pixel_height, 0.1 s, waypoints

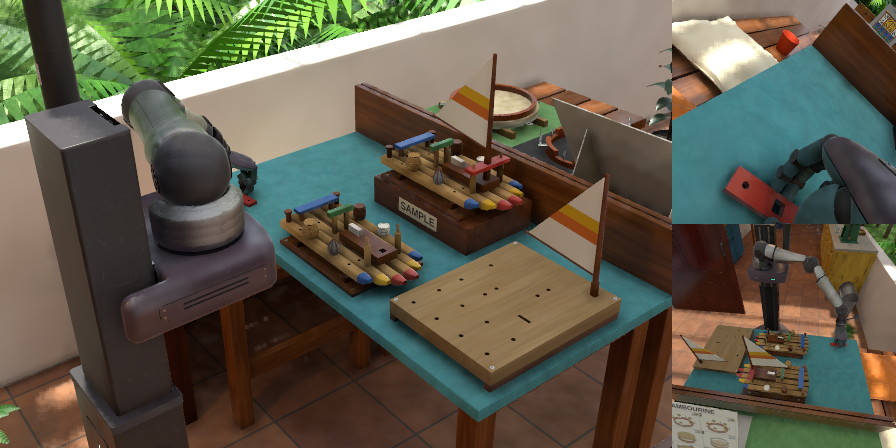R -267 971 1823, 0 100 0, 70 0 71, 21, tips 15 27 124, 24 64 125, 6 64 125, -10 40 62, -21 40 56. Base. Camera 986, -1 50 86, 100 3 0

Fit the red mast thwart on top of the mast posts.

R238187029501500500486t502514496i499493498m500494497r500500499l500501498 B500500500
